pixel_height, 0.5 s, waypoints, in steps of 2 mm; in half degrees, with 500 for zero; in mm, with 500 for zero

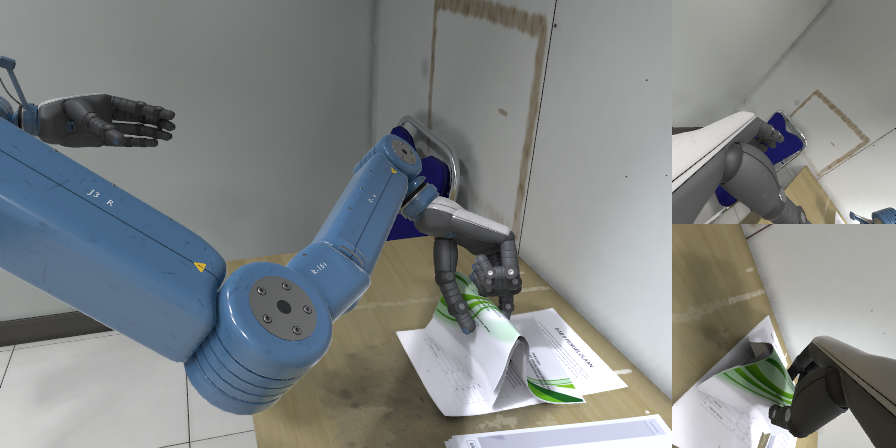R 228 549 769, 14 79 -60, 97 1 23, 19, tips 21 38 177, 21 94 178, 9 62 105, -14 57 94, -30 55 84. L -377 356 1131, 93 19 -32, -31 -6 -95, 136, tips 21 15 175, 30 -148 177, 6 -149 178, -18 -150 173, -40 -147 146. Camera 1380, 0 45 89, 100 0 0

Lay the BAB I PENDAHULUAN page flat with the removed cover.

R484313419500500500501t500500500i500501500m500500500r500500500l500500500 L142126512
